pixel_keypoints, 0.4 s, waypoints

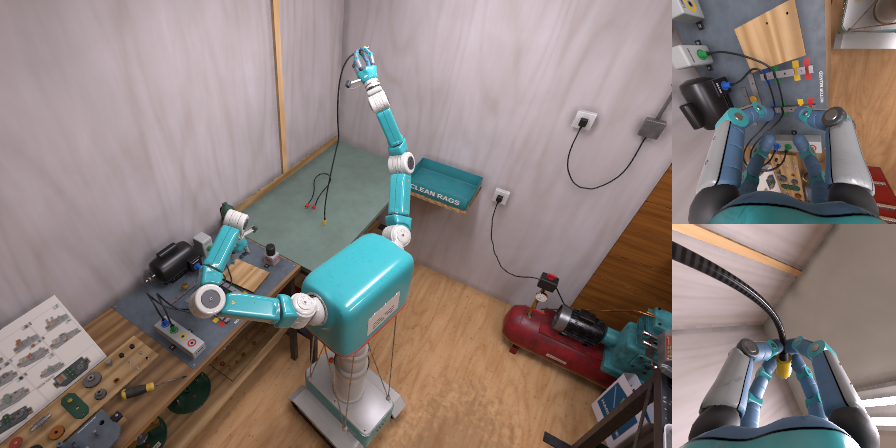R 90 -677 1518, -37 -93 6, 72 -32 -61, 14, tips 0 -10 122, 9 0 123, 0 18 123, -18 0 124. L -391 122 1480, -22 62 75, 97 14 17, 34, tips 0 24 123, 24 0 123, 0 -24 123, -24 0 123. Base. Camera 2226, 4 -76 -65

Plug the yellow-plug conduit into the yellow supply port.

R533285500519246497524241503t500523484i470500475m500464474r537500474 L399518500t500500500i500500500m500500500r500500500
